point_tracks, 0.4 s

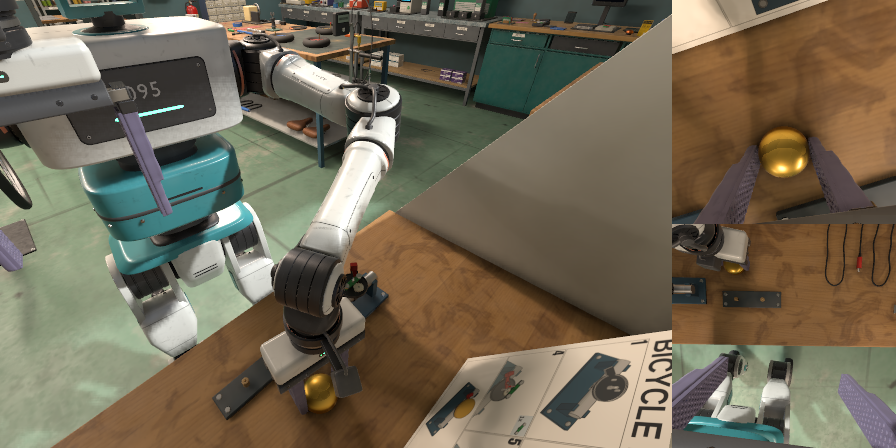R -257 2 333, 1 77 63, -79 39 -47, 128. L -25 260 494, 1 77 63, -82 37 -44, 57. Base. Camera 529, -1 -78 -63
0: (18.8, 112.0, 0.257)
1: (164.9, 200.1, 0.368)
2: (1.7, 255.9, 0.298)
10: (315.2, 349.2, 0.418)
11: (297.5, 404.4, 0.477)
12: (339.0, 374.8, 0.511)
base: (0.000, 0.000, 0.000)

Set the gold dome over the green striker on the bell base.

0: (18.9, 111.9, 0.257)
1: (164.9, 200.1, 0.368)
2: (1.8, 255.9, 0.298)
10: (314.7, 341.3, 0.408)
11: (299.6, 396.5, 0.469)
12: (336.3, 370.7, 0.499)
